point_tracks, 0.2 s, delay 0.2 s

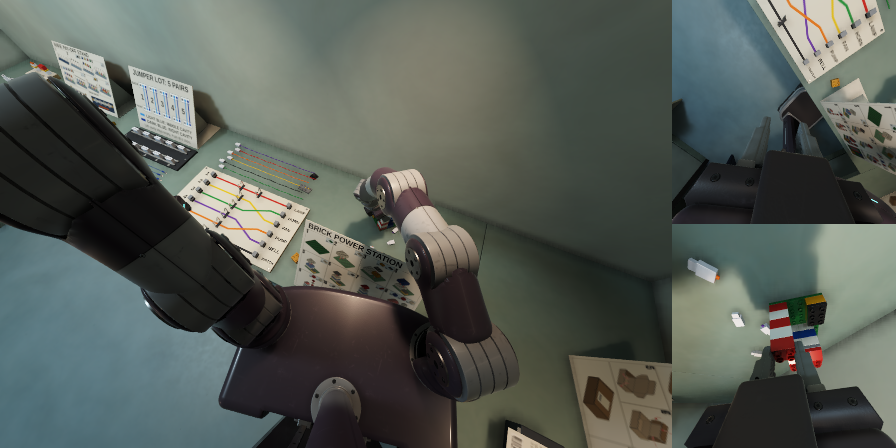R 193 -37 965, 44 30 85, -34 -82 47, 30. L -362 31 588, 0 50 87, 95 -27 15, 38. Base. Head 12 60. Camera 926, 0 -50 -87
0: (374.4, 202.4, 0.864)
1: (386.1, 218.8, 0.954)
2: (380.6, 208.7, 0.977)
10: (154.2, 208.6, 0.484)
11: (198.7, 232.4, 0.593)
12: (173.7, 239.0, 0.584)
base: (0.000, 0.000, 0.000)
head: (0.208, 1.047)

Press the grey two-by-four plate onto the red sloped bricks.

0: (374.7, 202.8, 0.865)
1: (386.8, 220.4, 0.952)
2: (380.0, 208.0, 0.981)
10: (154.3, 208.5, 0.485)
11: (198.8, 232.3, 0.593)
12: (173.8, 238.9, 0.584)
